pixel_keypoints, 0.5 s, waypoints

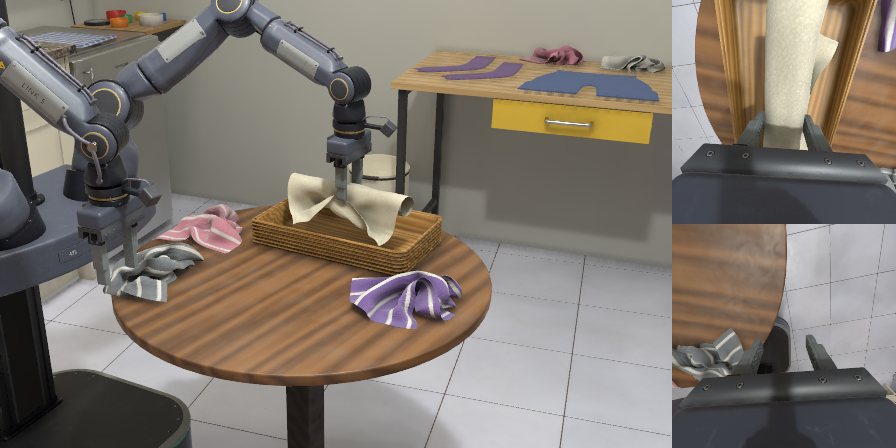R -360 73 1365, 0 92 39, -40 36 -84, 62. L 28 -72 1740, 0 92 39, -50 34 -80, 53. Camera 731, 0 -92 -39

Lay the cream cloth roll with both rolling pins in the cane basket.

R275464500 L514378508507466508521452506
